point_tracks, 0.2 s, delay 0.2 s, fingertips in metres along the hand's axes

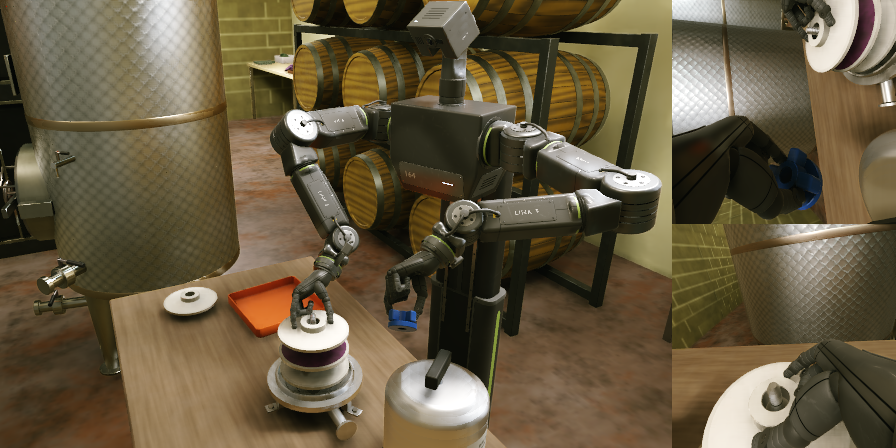R -50 206 1115, 17 90 -40, -98 9 -20, 44, tips 13 1 105, 12 78 106, 5 37 63, -8 34 56, -18 33 50. L 115 160 919, -12 92 -37, 98 6 -18, 14, tips 12 -20 104, 13 -54 105, 5 -38 53, -9 -36 47, -19 -35 43. Camera 802, -1 -92 -38
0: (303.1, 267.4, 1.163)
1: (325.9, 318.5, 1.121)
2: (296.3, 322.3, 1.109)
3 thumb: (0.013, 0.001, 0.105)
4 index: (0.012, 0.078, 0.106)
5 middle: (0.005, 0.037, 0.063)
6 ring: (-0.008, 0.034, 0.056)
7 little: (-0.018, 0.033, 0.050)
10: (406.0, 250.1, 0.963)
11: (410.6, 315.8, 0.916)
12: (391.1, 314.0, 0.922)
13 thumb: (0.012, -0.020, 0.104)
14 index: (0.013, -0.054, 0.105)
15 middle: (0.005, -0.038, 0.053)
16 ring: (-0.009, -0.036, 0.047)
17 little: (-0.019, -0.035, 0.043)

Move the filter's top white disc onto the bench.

0: (303.2, 267.8, 1.164)
1: (323.8, 319.2, 1.121)
2: (298.7, 322.5, 1.111)
3 thumb: (0.013, 0.010, 0.105)
4 index: (0.013, 0.070, 0.106)
7 little: (-0.018, 0.032, 0.050)
10: (406.2, 250.2, 0.963)
11: (406.8, 315.5, 0.917)
12: (395.3, 314.5, 0.921)
13 thumb: (0.014, -0.035, 0.100)
14 index: (0.015, -0.038, 0.100)
15 middle: (0.005, -0.037, 0.053)
16 ring: (-0.009, -0.035, 0.047)
17 little: (-0.018, -0.036, 0.043)
